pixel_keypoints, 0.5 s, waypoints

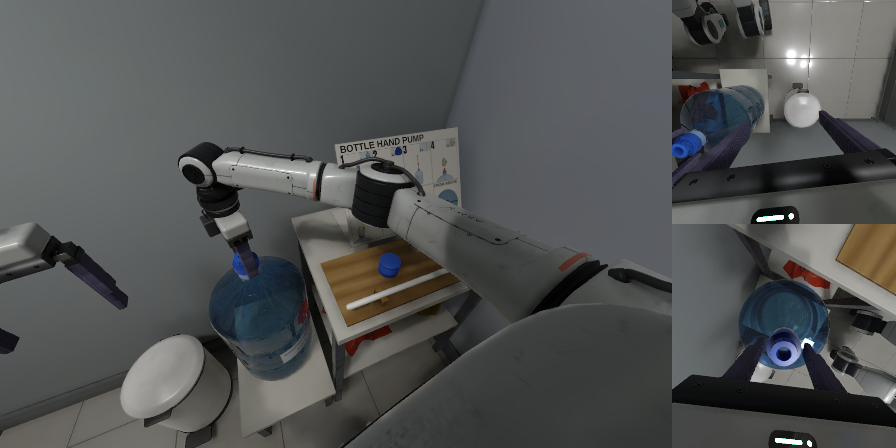R -223 93 553, 0 75 66, 63 52 -58, 71. L -432 154 359, 0 75 66, -87 33 -38, 128. Base. Head -30 41. Camera 507, 0 -75 -66

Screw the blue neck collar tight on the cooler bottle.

R394500499403542489415567510 L157574500 B500500500 E500500
